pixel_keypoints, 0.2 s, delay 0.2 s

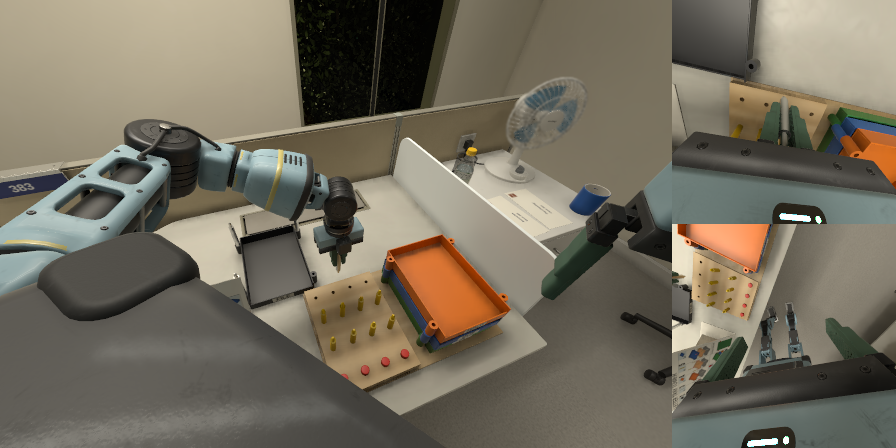R 251 77 213, 0 72 69, 84 37 -38, 110. L 6 95 685, 0 71 71, 94 -25 25, 13. Base. Head 32 44. Camera 657, 0 -72 -70

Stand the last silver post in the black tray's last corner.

R916468495711583498890704497 L474500507480546503473548508 B500500500
